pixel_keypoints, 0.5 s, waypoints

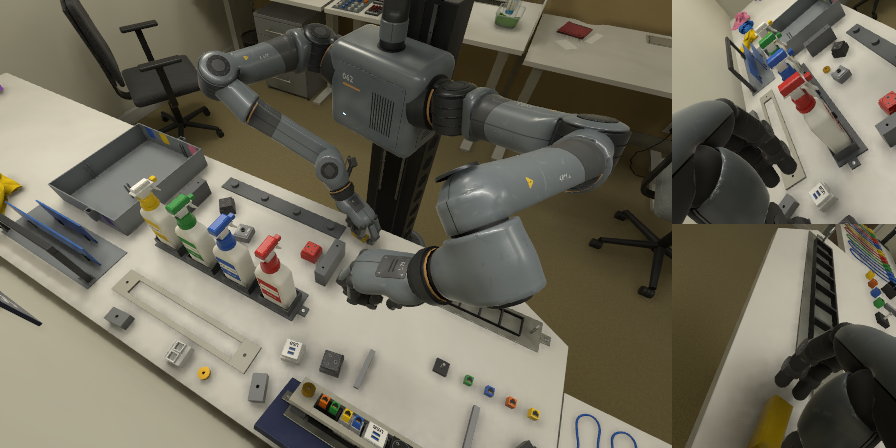R 72 19 949, -1 61 80, 75 53 -40, 61, tips 17 8 124, 27 85 125, 6 86 125, -13 40 66. L 61 108 505, -2 61 79, 90 35 -25, 36, tips 17 -20 124, 26 -73 125, 6 -73 125, -13 -40 66. Base. Camera 794, 0 -61 -79

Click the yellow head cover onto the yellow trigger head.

R527470509514501506533521510t500506500i500495500m500495500r500500500 L549540500555614501523594499t500500500i500500500m500499500r500499499
